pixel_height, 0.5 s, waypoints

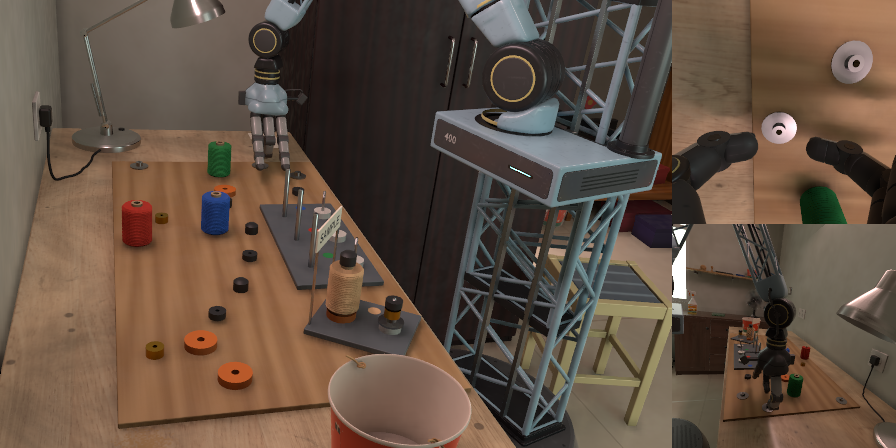R -121 577 1665, 1 100 -2, 29 -2 -96, 44, tips 0 -36 159, 30 121 161, 0 31 160, -30 123 159. Camera 623, 4 41 91, 99 -11 0

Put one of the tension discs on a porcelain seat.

R260156034500500500498t500503499i500504496m500501500r500503498
